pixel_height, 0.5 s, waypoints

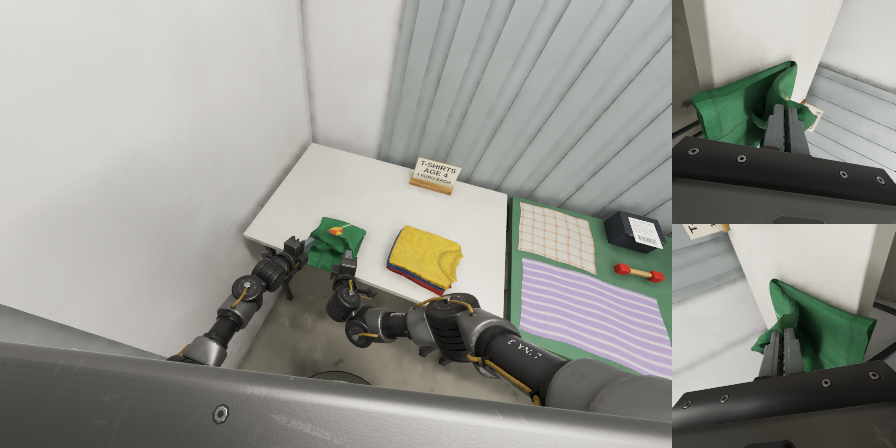R 40 752 419, 11 40 91, -16 91 -38, 4. L -88 752 470, 48 41 78, 16 -91 38, 4. Base. Head 6 54. Camera 820, 0 81 59, 100 0 0

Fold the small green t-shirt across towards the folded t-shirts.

R347257061504500499502 L309243061504499499502 B500500500
